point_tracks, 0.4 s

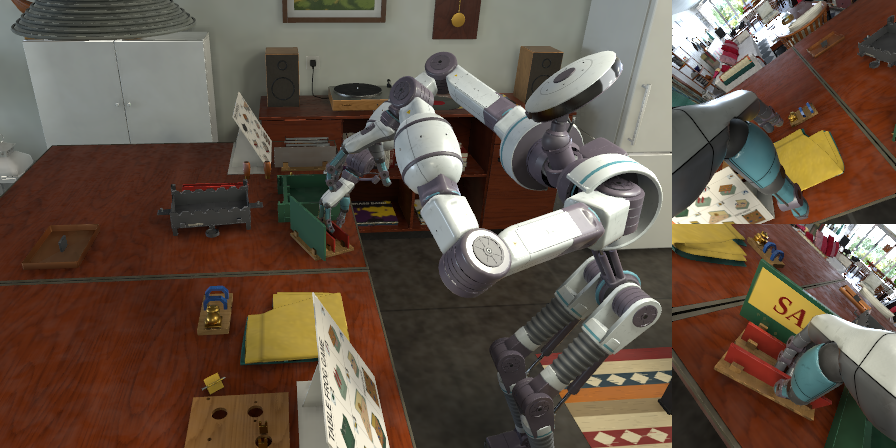R -5 6 2019, -1 88 47, -87 22 -44, 9, tips 21 44 154, 34 75 155, 9 72 155. L 61 -110 1478, -1 89 46, 99 -5 13, 119, tips 22 14 152, 30 -130 154, 6 -130 154. Base. Camera 1069, 1 -88 -47
0: (333.9, 193.8, 1.962)
1: (337.1, 223.7, 2.025)
2: (329.8, 225.5, 2.012)
3: (0.021, 0.044, 0.154)
4: (0.034, 0.075, 0.155)
5: (0.009, 0.072, 0.155)
10: (360.2, 136.1, 1.422)
11: (384.9, 179.3, 1.487)
12: (332.0, 181.6, 1.469)
13: (0.022, 0.014, 0.152)
14: (0.030, -0.130, 0.154)
15: (0.006, -0.130, 0.154)
base: (0.000, 0.000, 0.000)

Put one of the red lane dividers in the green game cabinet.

0: (333.9, 193.8, 1.962)
1: (336.1, 223.9, 2.023)
2: (330.8, 225.2, 2.014)
3: (0.021, 0.046, 0.153)
4: (0.034, 0.067, 0.155)
5: (0.009, 0.070, 0.154)
10: (360.1, 136.2, 1.422)
11: (384.9, 179.3, 1.487)
12: (332.0, 181.7, 1.469)
